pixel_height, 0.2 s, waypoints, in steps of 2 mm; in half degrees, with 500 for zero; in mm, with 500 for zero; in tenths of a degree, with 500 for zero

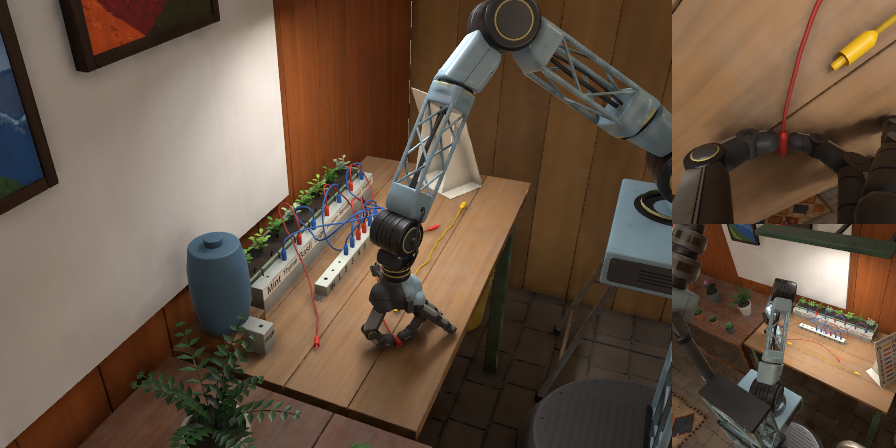R 101 948 1076, 1 100 -3, 92 0 39, 8, tips 0 -17 157, 30 124 157, 0 14 159, -30 124 157. Base. Camera 1750, -2 51 86, 100 3 0

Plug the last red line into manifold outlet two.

R395340400500500500492t500511493i500492506m500481488r500493506 B500500500
